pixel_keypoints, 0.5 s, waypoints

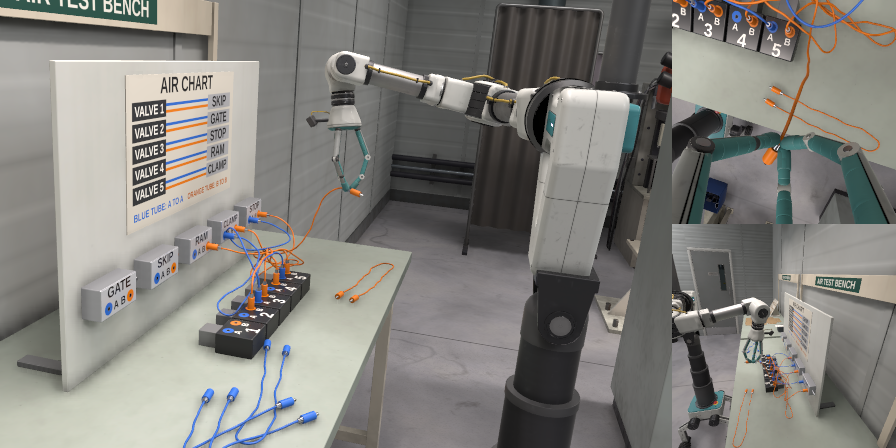R 30 -94 1624, 6 99 11, 46 -12 88, 2, tips 0 -11 198, 1 1 199, -7 5 198. Base. Camera 607, 7 -96 -26

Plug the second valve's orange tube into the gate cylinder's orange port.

R488311445488387449489387447t500505499i492494496m505497498 B500500500
